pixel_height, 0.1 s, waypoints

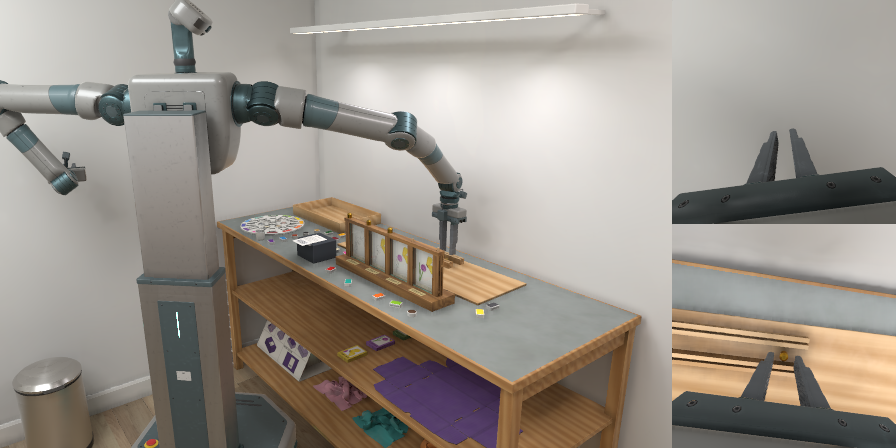R 399 713 1955, 0 100 0, 58 -1 -82, 36. L -1055 415 2169, -36 -4 93, 93 1 36, 22. Base. Camera 774, -1 30 96, 100 2 0

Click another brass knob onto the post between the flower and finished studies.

R446256031500499500500 L068166359499500500500 B500500500
